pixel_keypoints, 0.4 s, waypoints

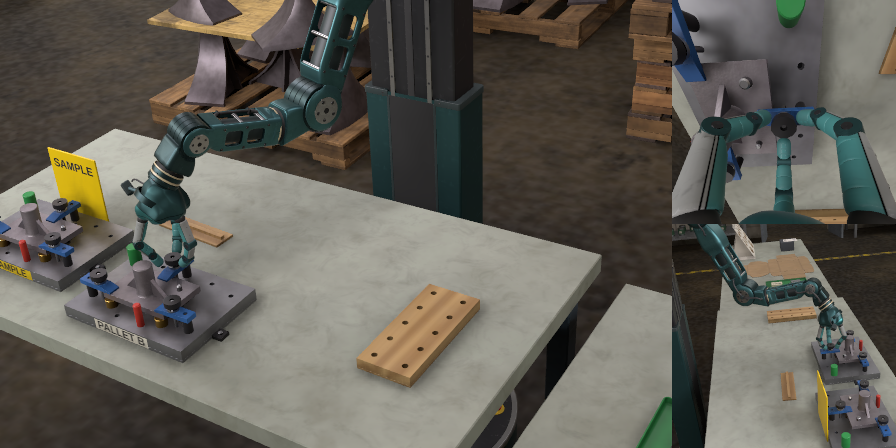R -304 58 1857, 8 85 52, 92 -26 29, 36, tips 0 -26 152, 23 13 152, -23 13 152. Base. Camera 1080, -8 -85 -52

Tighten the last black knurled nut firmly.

R326462500328547504346544496t500502500i494497500m506496500 B500500500
